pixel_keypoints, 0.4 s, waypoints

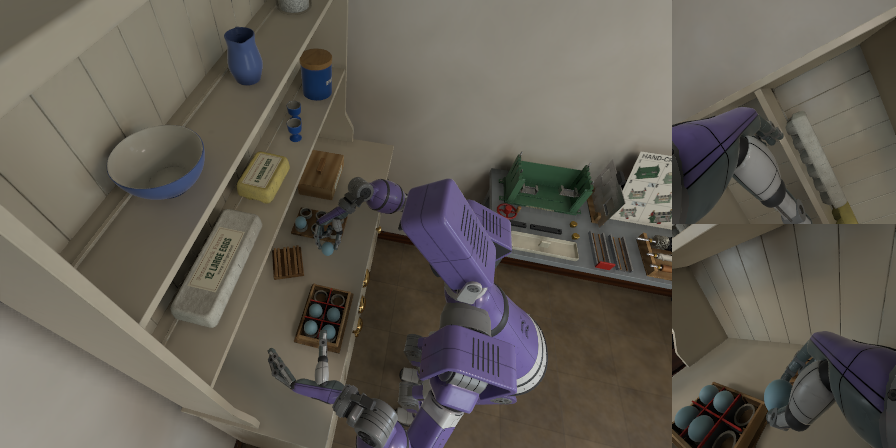R -30 74 1247, -4 99 11, -100 -5 4, 24, tips 15 19 124, 15 71 125, 7 44 65, -10 42 57. L -83 264 804, -32 -82 47, 94 -32 8, 96, tips 15 12 123, 21 -106 124, 4 -106 125, -13 -107 122. Base. Camera 1197, 0 -60 -80

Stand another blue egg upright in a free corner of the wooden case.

R488510469500562473492564468t500508499i501492499m500500500r500499501 L478764500486664500436692500 B500500500
